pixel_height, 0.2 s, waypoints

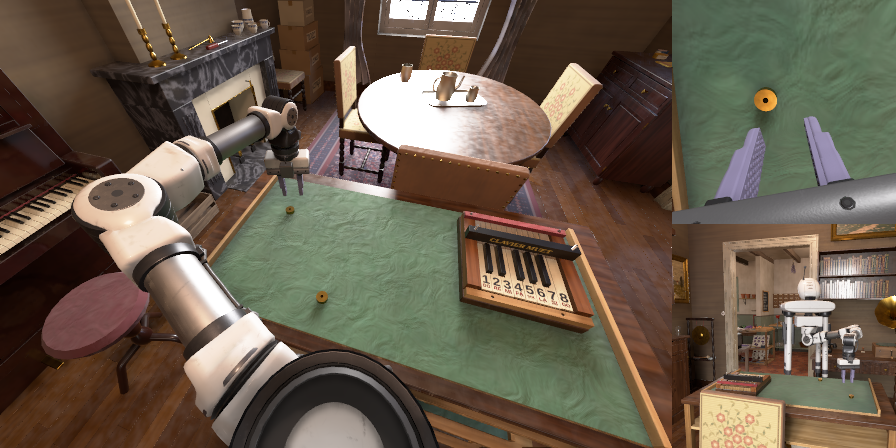R -126 462 556, 0 100 -1, 100 0 5, 36. Base. Head -1 47. Camera 573, 0 74 68, 100 0 0

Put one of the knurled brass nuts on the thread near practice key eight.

R287194090500494501500 E501499
